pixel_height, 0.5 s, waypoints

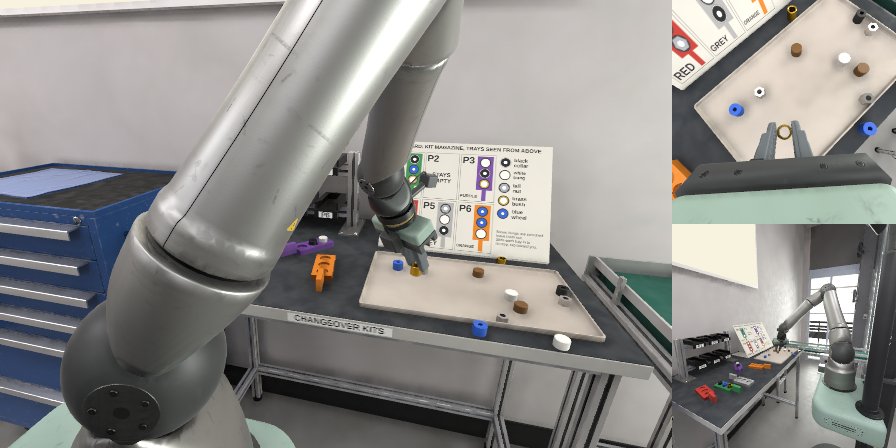R 166 310 632, 41 86 31, 60 0 -80, 21. Base. Camera 385, 0 35 94, 100 -1 0

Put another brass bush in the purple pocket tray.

R340236074500500500479 B500500500
